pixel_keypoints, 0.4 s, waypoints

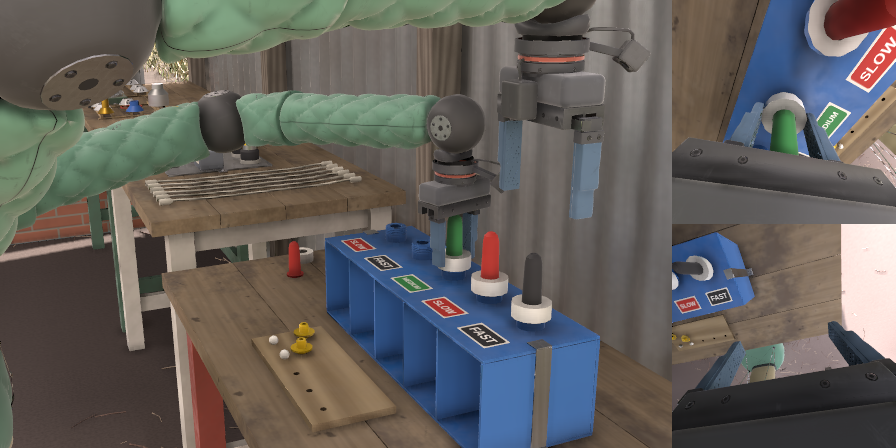R 210 -33 820, 2 96 29, 37 27 -89, 110. L 186 48 1281, 2 96 29, -82 19 -54, 53. Base. Camera 611, -2 -96 -29

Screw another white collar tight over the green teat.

R711271500 L617435500597542522635547477 B500500500
